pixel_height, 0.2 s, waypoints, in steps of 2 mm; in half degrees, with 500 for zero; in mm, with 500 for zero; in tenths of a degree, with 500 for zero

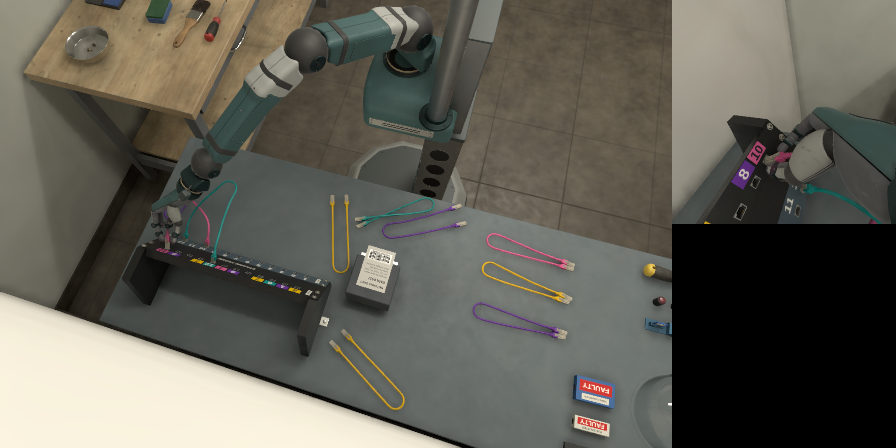R -497 1108 422, -9 64 -76, -96 14 24, 10, tips 16 29 124, 15 64 125, 6 43 72. Base. Camera 2090, -5 93 38, 100 5 0

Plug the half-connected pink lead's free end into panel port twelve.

R167235491495500509500t499501500i500500500m500501505 B500500500
